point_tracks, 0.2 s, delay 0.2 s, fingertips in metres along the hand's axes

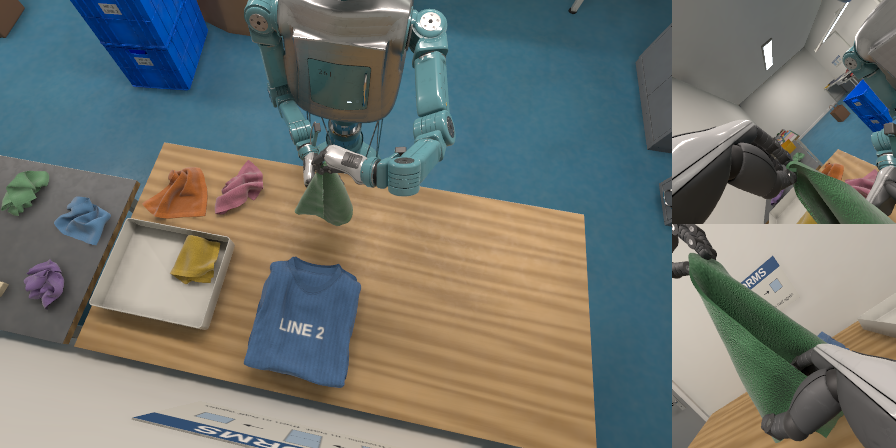R -4 -104 1100, 83 56 -2, -54 78 -31, 42, tips 15 18 124, 21 75 125, 4 76 125. L -30 -136 885, -48 13 87, 80 48 37, 0, tips 16 -44 123, 22 -58 126, 4 -48 122. Base. Camera 1982, -1 -37 -93
0: (301.2, 166.9, 1.103)
1: (339.2, 181.3, 1.110)
2: (328.1, 196.7, 1.091)
3 thumb: (0.015, 0.018, 0.124)
4 index: (0.021, 0.075, 0.125)
5 middle: (0.004, 0.076, 0.125)
10: (347.7, 152.5, 0.781)
11: (325.9, 169.5, 0.888)
12: (319.3, 165.1, 0.881)
13 thumb: (0.016, -0.044, 0.123)
14 index: (0.022, -0.058, 0.126)
15 middle: (0.004, -0.048, 0.122)
base: (0.000, 0.000, 0.000)

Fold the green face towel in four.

0: (299.1, 166.3, 1.108)
1: (336.0, 181.8, 1.114)
2: (326.8, 194.7, 1.098)
3 thumb: (0.015, 0.023, 0.124)
4 index: (0.021, 0.071, 0.125)
5 middle: (0.004, 0.069, 0.125)
10: (347.8, 152.5, 0.781)
11: (326.0, 169.4, 0.888)
12: (319.4, 165.0, 0.881)
13 thumb: (0.018, -0.064, 0.113)
14 index: (0.020, -0.039, 0.118)
15 middle: (0.005, -0.047, 0.121)
